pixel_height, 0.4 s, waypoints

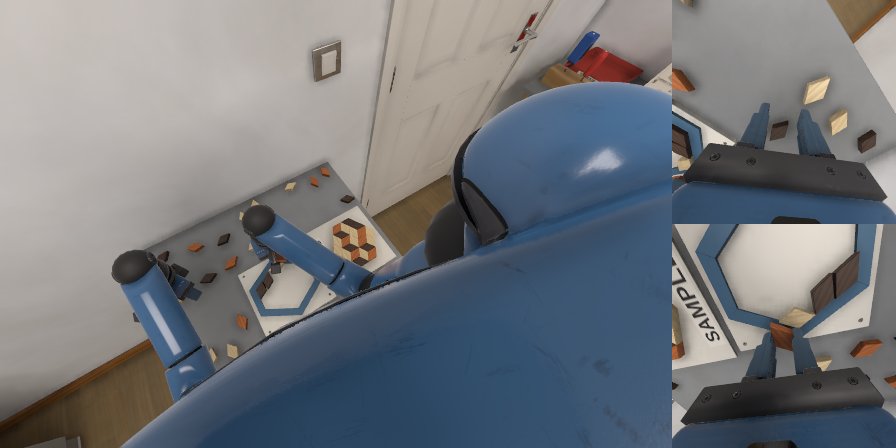R -176 746 282, 0 100 0, -87 0 -49, 26. L -423 752 174, 1 100 0, -92 1 40, 40. Base. Camera 809, 0 89 46, 100 0 0

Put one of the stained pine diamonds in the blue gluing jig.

R274272058499495500496 L171294050500497501500 B500500500
